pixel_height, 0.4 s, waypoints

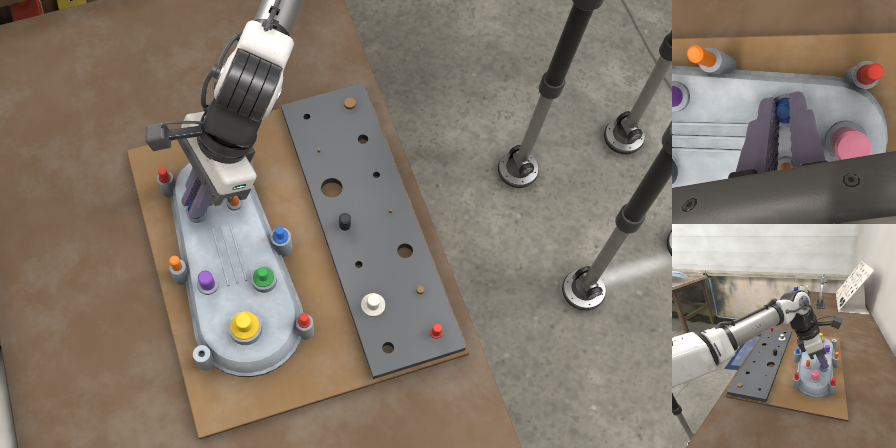R -200 1061 518, -40 89 -23, -49 0 87, 11. Base. Camera 1134, -1 91 42, 100 1 0

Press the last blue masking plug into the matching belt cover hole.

R192202073500500500513 B500500500
